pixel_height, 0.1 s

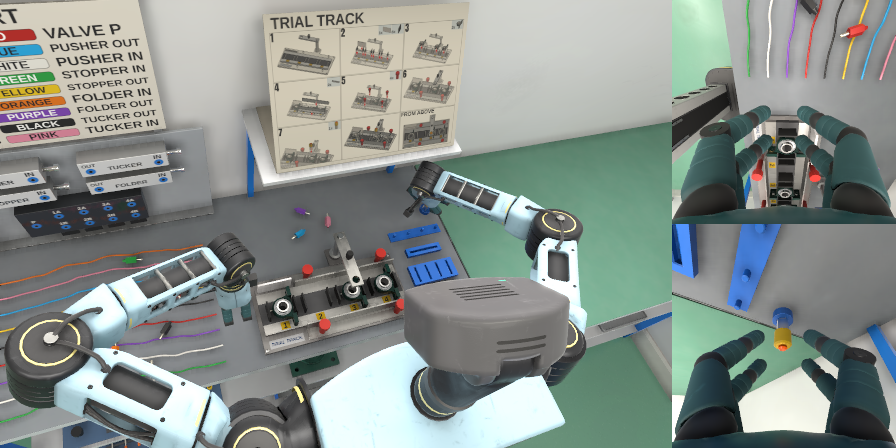R 425 1029 751, 34 86 37, -74 0 67, 40, tips 18 -28 131, 19 28 131, -19 28 131, -19 -28 131. L -72 958 373, 0 100 0, -32 0 95, 27, tips 19 21 131, 19 -22 131, -19 -21 131, -19 21 131. Base. Camera 1107, 13 84 52, 99 -15 0

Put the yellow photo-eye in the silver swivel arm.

R427200071499500500501i500500500r500500500 L232304149500500500499i500500500m500500500r500500500 B500500500
